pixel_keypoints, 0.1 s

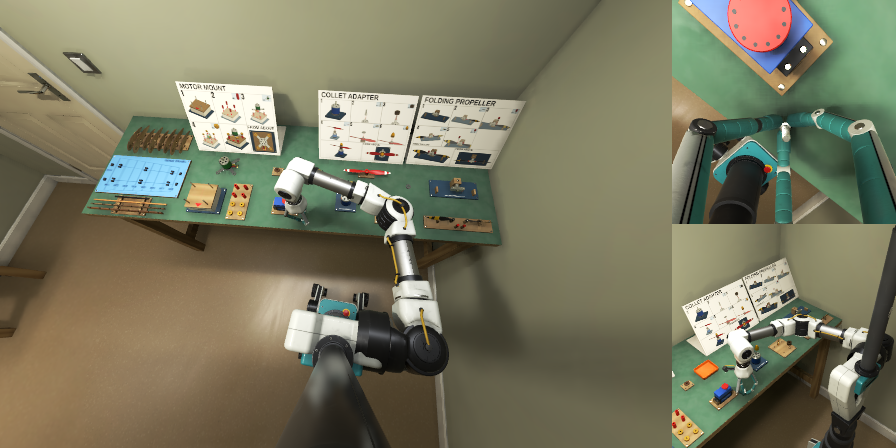R -152 -20 1000, 0 36 93, 99 -13 5, 7, tips 0 -8 199, 9 5 199, -10 5 199. Base. Camera 942, 0 -36 -93

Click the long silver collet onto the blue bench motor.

R461475500463493500467491500t500508497i488493495m513492495
